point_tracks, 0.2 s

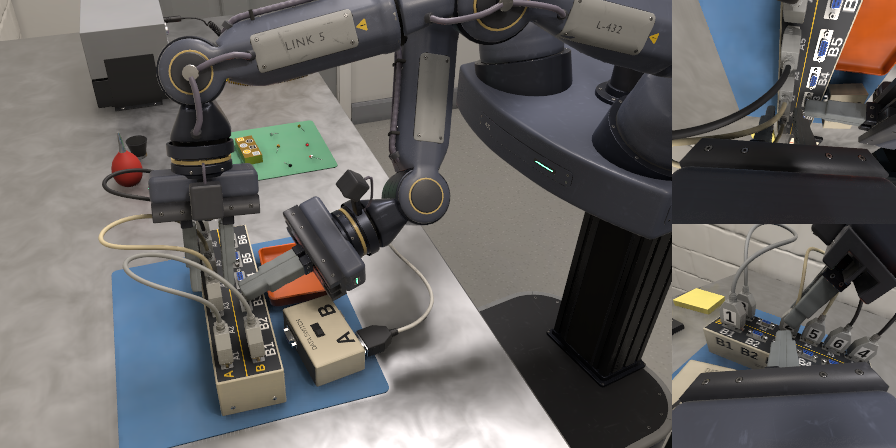R -96 72 752, -86 47 -20, -51 -74 44, 0. L -137 59 731, 3 96 28, 97 -10 23, 24. Camera 585, -1 -80 -60
0: (340.9, 236.7, 0.776)
1: (254.4, 293.5, 0.747)
2: (246.5, 279.8, 0.756)
10: (201.5, 169.5, 0.698)
11: (231.2, 273.7, 0.736)
12: (190.9, 278.3, 0.726)

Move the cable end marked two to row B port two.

0: (343.3, 245.3, 0.788)
1: (261.1, 306.0, 0.765)
2: (252.8, 292.5, 0.774)
10: (200.7, 170.9, 0.698)
11: (219.8, 276.3, 0.733)
12: (201.4, 278.4, 0.729)
